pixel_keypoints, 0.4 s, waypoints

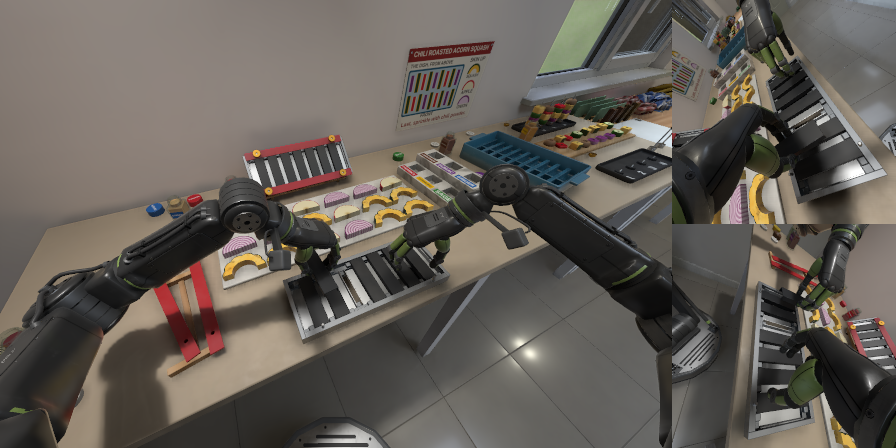R 174 85 528, 0 73 68, -100 -1 2, 60, tips 15 10 124, 24 85 125, 6 84 125, -10 40 63, -22 39 57. L -36 91 518, 0 72 69, -89 31 -33, 27, tips 16 -25 124, 24 -67 125, 6 -66 126, -10 -43 56, -22 -42 51. Base. Head 0 44. Camera 513, 0 -72 -70

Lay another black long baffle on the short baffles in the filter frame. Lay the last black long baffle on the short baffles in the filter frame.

R656498498653570472610548524t500499500i500500499m500501500r500500502l500500503 L517516535507576534520569522t501484496i500506498m499509496r500500500l500500500 B500500500
